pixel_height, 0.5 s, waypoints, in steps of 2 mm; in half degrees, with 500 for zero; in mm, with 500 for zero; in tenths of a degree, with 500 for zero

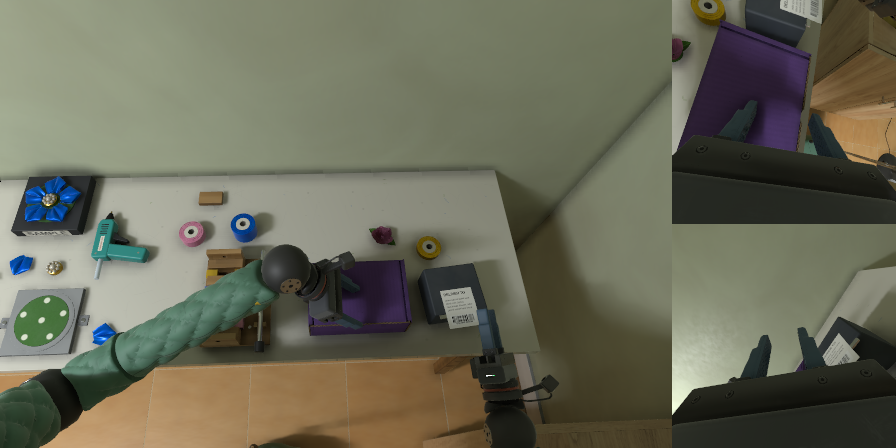R 312 838 249, -10 -18 98, 56 80 21, 38. L 59 902 287, 63 77 -8, 4 -13 -99, 73. Base. Camera 1786, 2 88 47, 100 -2 0

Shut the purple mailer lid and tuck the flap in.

R481326459469503529500 L353305441499500500499 B500500500
